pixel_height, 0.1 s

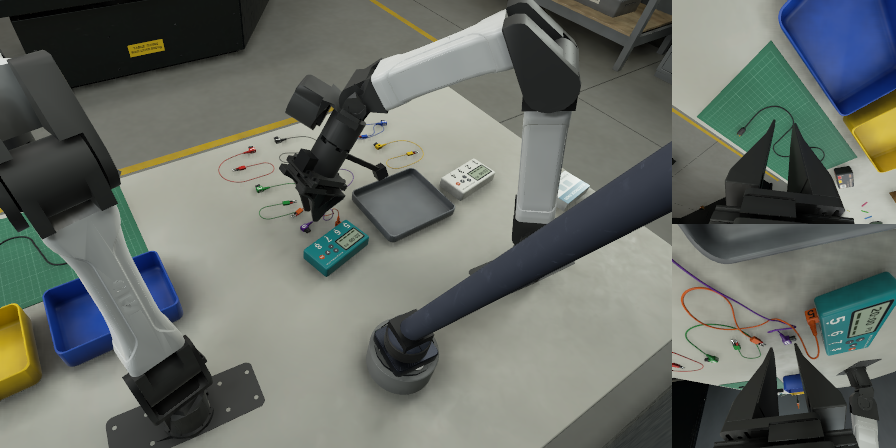R -7 597 580, -44 85 -29, 56 1 -83, 27. L -374 531 472, -5 100 3, -32 1 -95, 23. Camera 631, 4 73 68, 100 -6 0

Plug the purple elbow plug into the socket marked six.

R313213027491498511500 L072221100
